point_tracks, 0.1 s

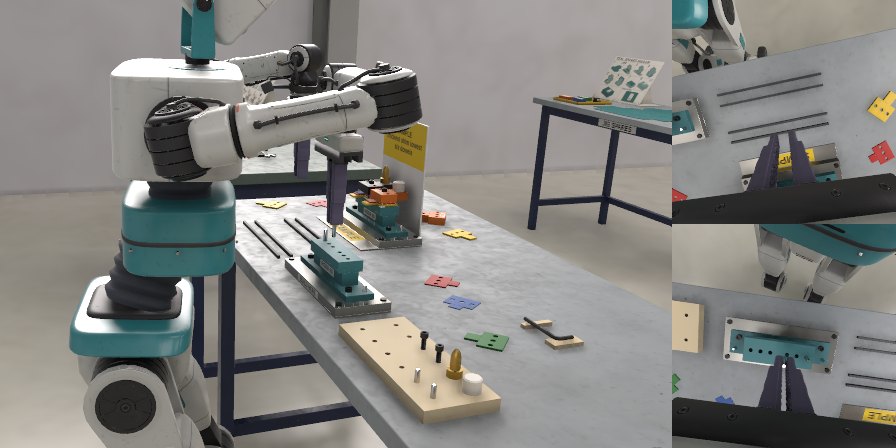R -2 -13 1501, -5 96 27, -37 -26 89, 7. L -81 -120 1818, -5 96 28, -32 -28 90, 17. Base. Camera 546, 5 -96 -28
0: (336.7, 154.4, 1.469)
1: (336.4, 218.1, 1.489)
2: (331.3, 214.5, 1.513)
10: (301.9, 119.4, 1.785)
11: (297.7, 169.3, 1.835)
12: (302.2, 172.8, 1.802)
base: (0.000, 0.000, 0.000)

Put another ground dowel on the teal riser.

0: (336.6, 159.8, 1.475)
1: (335.7, 222.6, 1.499)
2: (331.9, 219.8, 1.517)
10: (301.9, 119.4, 1.785)
11: (297.8, 169.3, 1.835)
12: (302.3, 172.8, 1.801)
